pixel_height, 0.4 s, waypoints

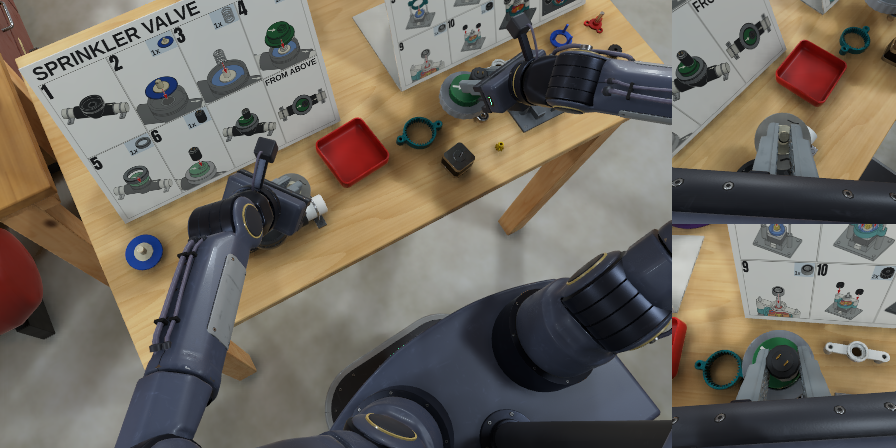R 236 839 547, -40 76 51, 79 0 62, 27. L -72 824 347, 27 78 57, 90 0 -43, 10. Base. Camera 936, 0 94 33, 100 0 0

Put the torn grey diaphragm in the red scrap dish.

R474079097500500500473 L349135091501518500490 B500500500
